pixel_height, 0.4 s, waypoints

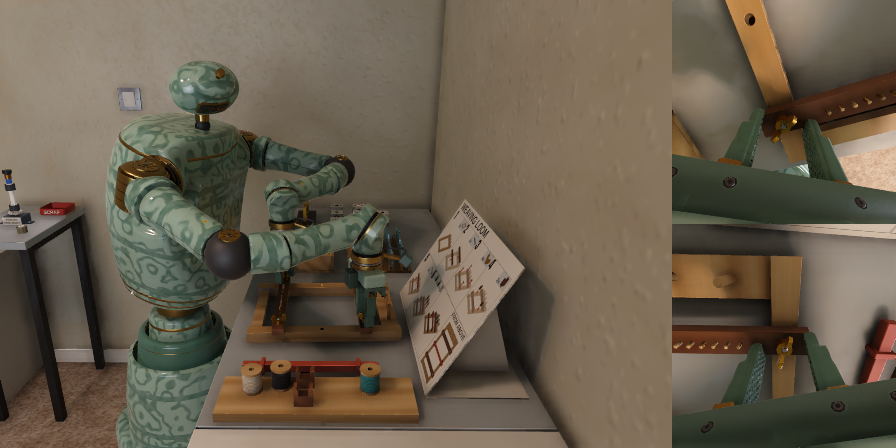R 67 543 969, 0 100 0, 28 0 -96, 41. L -130 543 1181, 1 100 1, -49 1 -87, 41. Base. Camera 602, 0 32 95, 100 -1 0

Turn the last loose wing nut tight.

R365315059500387500500 L284274059499387500500 B500500500
